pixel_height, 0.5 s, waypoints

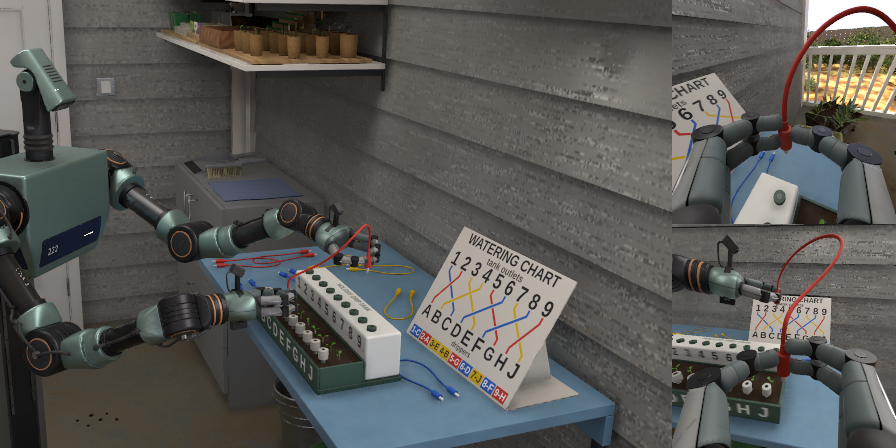R -73 605 1544, 87 0 50, 49 -9 -86, 6, tips 0 -13 129, 12 9 130, -12 11 130. L 88 561 1648, 69 19 -70, -72 10 -68, 6, tips 0 14 129, 12 -9 130, -12 -10 131. Base. Camera 842, 1 28 96, 100 -2 0

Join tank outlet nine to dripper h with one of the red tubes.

R293324169500499500494t500512493i500491495m500488494 L371294196499499499494t500487492i500510494m500512493 B500500500
